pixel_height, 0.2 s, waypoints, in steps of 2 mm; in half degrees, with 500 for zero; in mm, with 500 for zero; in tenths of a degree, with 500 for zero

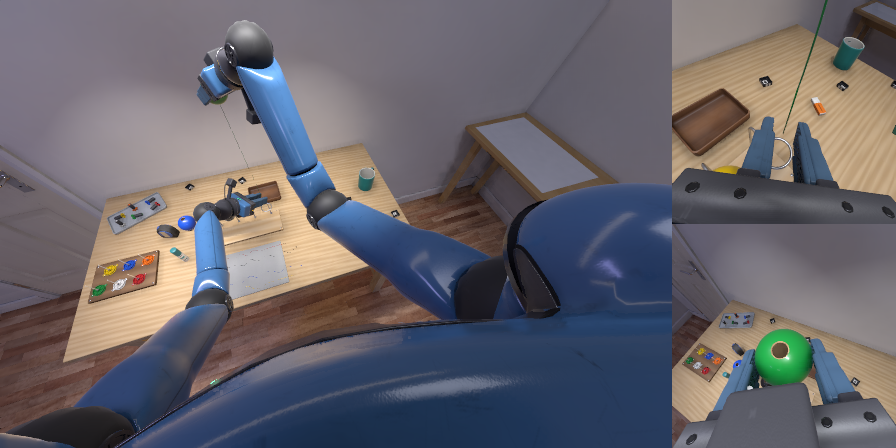R -291 292 557, -66 56 50, 60 0 80, 59. L -297 704 553, 49 53 69, 81 0 -58, 24. Base. Camera 1704, 0 85 53, 100 0 0

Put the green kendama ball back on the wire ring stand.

R218098697501500501490 L251205504500501500500 B500499500
